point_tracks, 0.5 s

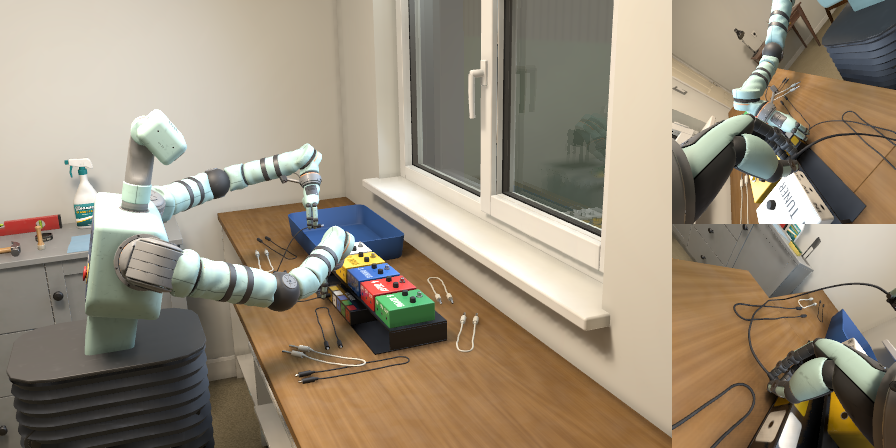R -36 197 2042, 7 95 29, -41 -24 88, 5, tips 16 32 104, 22 49 106, 4 50 106. L -71 1 2136, 6 96 29, -19 -27 94, 5, tips 12 -30 104, 20 -46 105, 5 -49 105. Base. Camera 804, -5 -96 -29
0: (319.1, 252.8, 2.006)
1: (323.9, 294.6, 2.031)
2: (320.5, 291.7, 2.052)
3: (0.016, 0.032, 0.104)
4: (0.022, 0.049, 0.106)
5: (0.004, 0.050, 0.106)
10: (308.0, 183.7, 2.102)
11: (310.0, 222.3, 2.148)
12: (311.3, 224.6, 2.125)
13: (0.012, -0.030, 0.104)
14: (0.020, -0.046, 0.105)
15: (0.005, -0.049, 0.105)
base: (0.000, 0.000, 0.000)

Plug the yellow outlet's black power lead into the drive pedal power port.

0: (317.8, 252.9, 2.006)
1: (323.2, 295.1, 2.027)
2: (318.9, 291.4, 2.055)
3: (0.017, 0.028, 0.105)
4: (0.022, 0.054, 0.107)
5: (0.003, 0.053, 0.107)
10: (308.4, 183.9, 2.102)
11: (310.5, 222.7, 2.146)
12: (311.6, 224.6, 2.127)
13: (0.015, -0.049, 0.097)
14: (0.018, -0.038, 0.102)
15: (0.004, -0.040, 0.101)
base: (0.001, 0.000, 0.000)
